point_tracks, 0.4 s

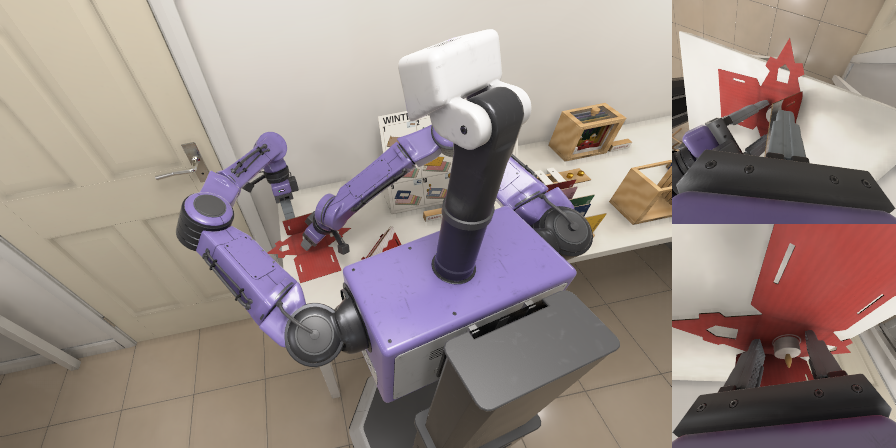R -70 44 1064, -30 36 88, -62 63 -47, 56. L -136 -23 1037, 19 83 52, -24 -48 85, 0. Base. Camera 829, -11 -66 -74
0: (322.6, 223.5, 0.958)
1: (320.0, 229.6, 1.082)
2: (303.5, 245.9, 1.046)
10: (277.8, 178.7, 0.974)
11: (288.4, 213.7, 1.045)
12: (289.3, 216.8, 1.028)
base: (0.000, 0.000, 0.000)

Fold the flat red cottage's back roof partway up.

0: (322.4, 225.0, 0.964)
1: (320.3, 231.2, 1.088)
2: (303.8, 247.5, 1.052)
10: (259.2, 179.4, 0.968)
11: (270.0, 210.3, 1.055)
12: (270.9, 214.3, 1.041)
